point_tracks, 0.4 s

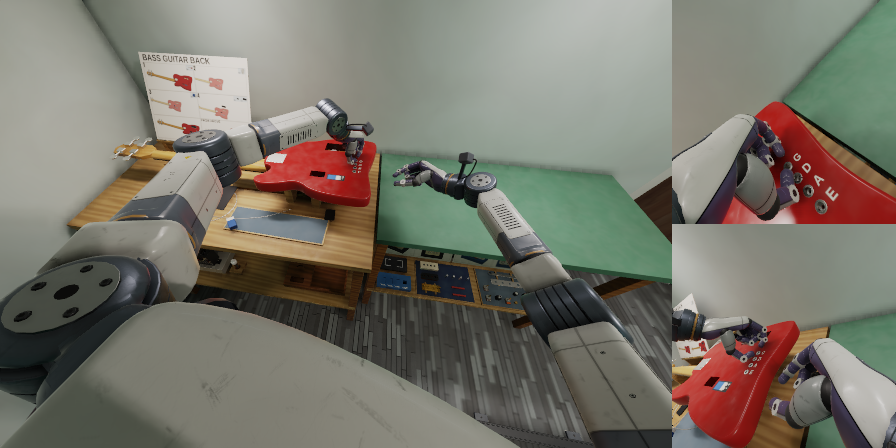R 192 -141 698, -91 19 37, 8 -80 60, 10, tips 15 29 125, 16 65 125, 6 44 74, -10 40 66, -21 39 59. L 70 -226 793, 11 65 75, -49 70 -53, 8, tips 18 -30 107, 18 -64 108, 7 -43 73, -10 -40 64, -22 -40 56. Base. Head 26 53. Camera 1441, 0 -60 -80
0: (438.4, 166.9, 0.654)
1: (397.2, 181.1, 0.689)
2: (396.4, 174.6, 0.707)
3: (0.015, 0.029, 0.125)
4: (0.016, 0.065, 0.125)
5: (0.006, 0.044, 0.074)
6: (-0.010, 0.040, 0.066)
7: (-0.021, 0.039, 0.059)
10: (353.1, 126.2, 0.703)
11: (352.9, 161.4, 0.786)
12: (356.4, 157.0, 0.801)
13: (0.018, -0.030, 0.107)
14: (0.018, -0.064, 0.108)
15: (0.007, -0.043, 0.073)
16: (-0.010, -0.040, 0.064)
17: (-0.022, -0.040, 0.056)
base: (0.000, 0.000, 0.000)
head: (0.453, 0.925)

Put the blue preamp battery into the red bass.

0: (438.4, 166.9, 0.654)
1: (397.2, 181.1, 0.689)
2: (396.4, 174.5, 0.707)
4: (0.015, 0.064, 0.126)
10: (353.2, 124.9, 0.699)
11: (353.5, 159.8, 0.784)
12: (356.0, 156.7, 0.795)
13: (0.018, -0.036, 0.106)
14: (0.019, -0.058, 0.107)
15: (0.006, -0.044, 0.074)
16: (-0.010, -0.041, 0.065)
17: (-0.021, -0.039, 0.060)
head: (0.451, 0.925)
